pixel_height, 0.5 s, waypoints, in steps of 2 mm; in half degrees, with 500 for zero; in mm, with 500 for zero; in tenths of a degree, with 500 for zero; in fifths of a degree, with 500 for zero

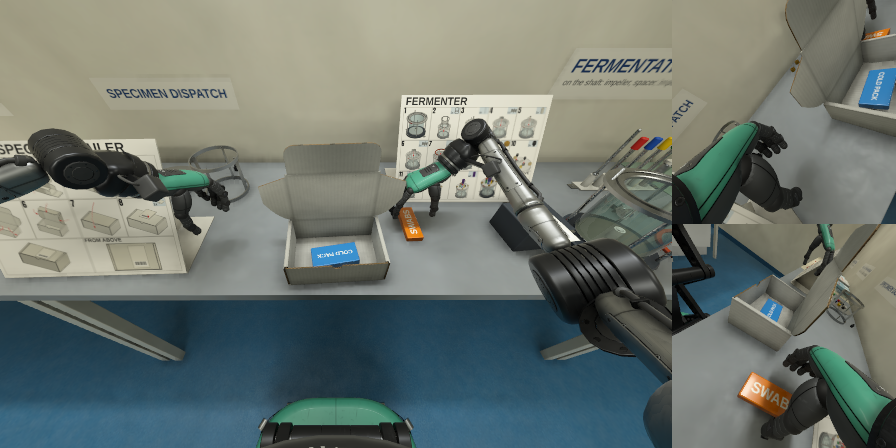R 208 420 430, 0 99 -11, -100 -1 -4, 87, tips 15 -4 125, 21 98 125, 4 98 125, -12 98 122, -28 99 105. L -269 341 337, 1 100 1, -42 1 -91, 60, tips 15 -9 124, 21 -84 125, 4 -85 126, -12 -85 122, -27 -84 111. Base. Head 0 40. Camera 1297, 0 73 68, 100 0 0

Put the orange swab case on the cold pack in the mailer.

R411220424500501500468t500515499i500480500m500482500r500482500l501485504 L209216478500500500501t500500500i500500500m500500500r500500500l500496499 B500500500
